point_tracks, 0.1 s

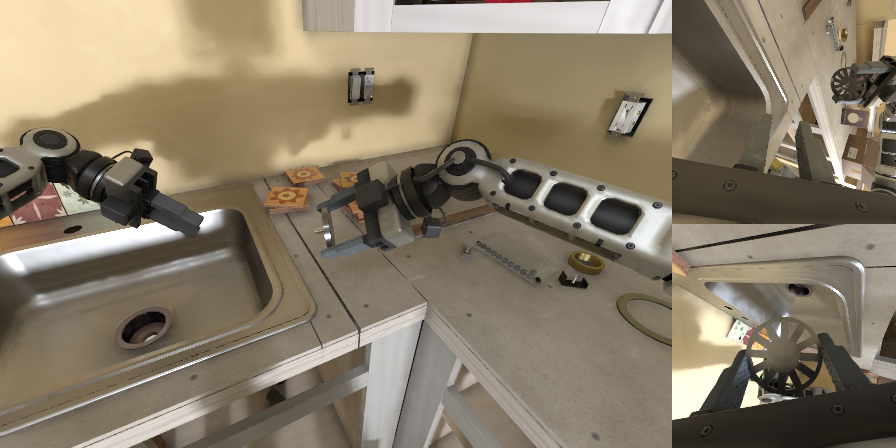R -11 8 462, -82 35 46, 11 88 -46, 68. L -234 1 488, 84 48 27, 50 -46 -73, 26. Camera 1319, 0 -84 -55
0: (398.8, 198.4, 0.406)
1: (324.9, 204.2, 0.482)
2: (330.4, 254.8, 0.442)
10: (115.2, 185.9, 0.457)
11: (193.4, 216.9, 0.472)
12: (189.2, 229.9, 0.505)

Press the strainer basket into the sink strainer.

0: (381.1, 200.5, 0.416)
1: (308.1, 200.0, 0.482)
2: (306.9, 242.9, 0.446)
10: (126.6, 186.2, 0.453)
11: (206.5, 206.2, 0.459)
12: (205.3, 222.4, 0.494)
